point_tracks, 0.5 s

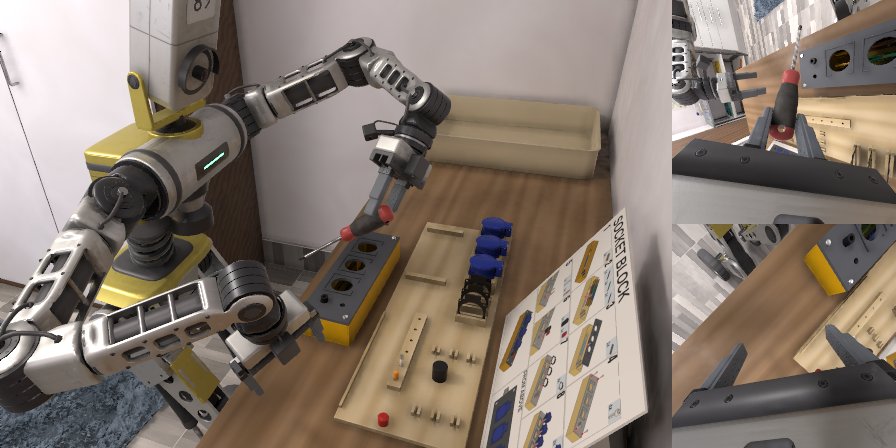R -73 206 849, 18 60 78, 75 -60 29, 110. L 72 -18 953, -42 90 -7, 59 34 73, 32. Base. Camera 707, -4 -86 -51
0: (264.8, 322.9, 0.755)
1: (252.8, 388.2, 0.830)
2: (319.0, 330.9, 0.867)
10: (406.4, 149.5, 0.962)
11: (385.6, 217.8, 0.972)
12: (369.2, 207.2, 0.934)
base: (0.000, 0.000, 0.000)

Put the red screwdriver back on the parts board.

0: (265.7, 316.0, 0.745)
1: (252.4, 414.3, 0.756)
2: (293.6, 349.6, 0.858)
10: (412.9, 165.6, 1.007)
11: (390.6, 228.6, 1.005)
12: (395.7, 228.9, 0.987)
